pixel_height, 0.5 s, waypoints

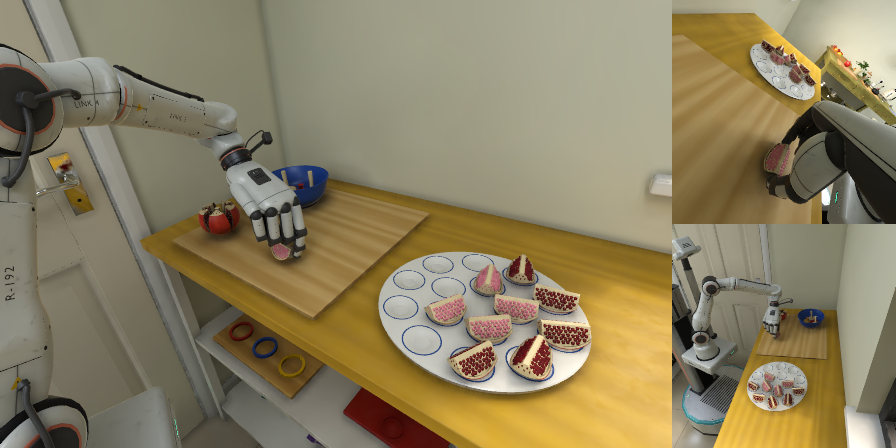R -152 407 663, 0 100 -1, 74 -1 -67, 38, tips 21 25 177, 21 107 178, 9 62 103, -14 57 92, -30 56 83. Base. Camera 452, -4 48 88, 100 9 0

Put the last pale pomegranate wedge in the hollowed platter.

R286242051500496500483t501508499i501492499m500500491r500501492l500502493 B500500500
